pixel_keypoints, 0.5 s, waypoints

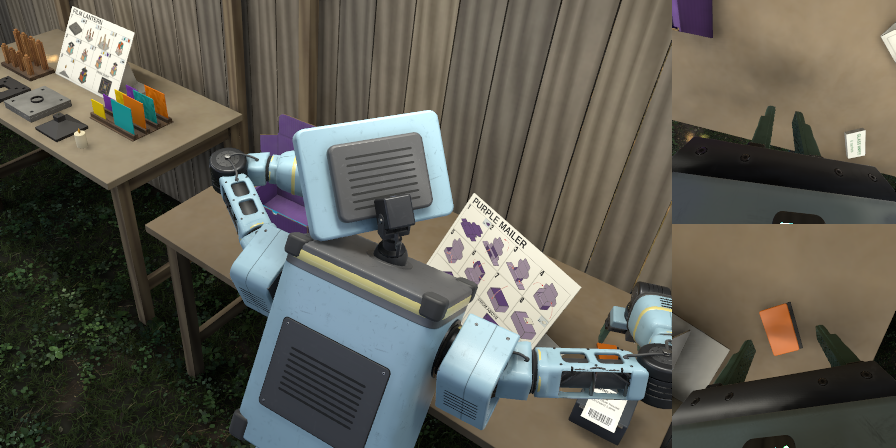R 732 303 1668, 1 63 78, 97 19 -17, 85. L 26 45 1805, -4 78 63, 84 36 -40, 25. Base. Camera 1324, 4 -78 -62

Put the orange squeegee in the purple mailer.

R788661526752689523792700526 L510472500 B500500500
